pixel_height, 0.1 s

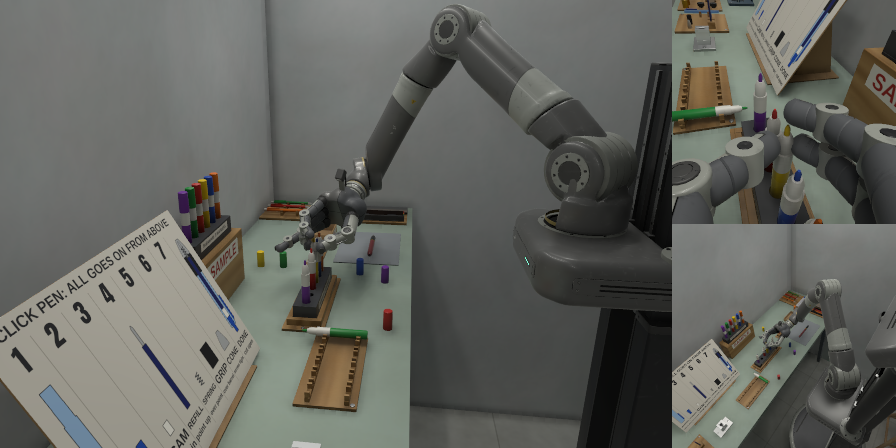R -43 392 1037, -43 36 -83, -89 -4 45, 7, tips 0 -15 175, 30 8 176, 0 16 178, -30 95 177. Base. Camera 522, 0 32 95, 100 1 0

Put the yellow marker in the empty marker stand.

R316247118500500500493t500506498i500500500m500489496r500500500 B500500500
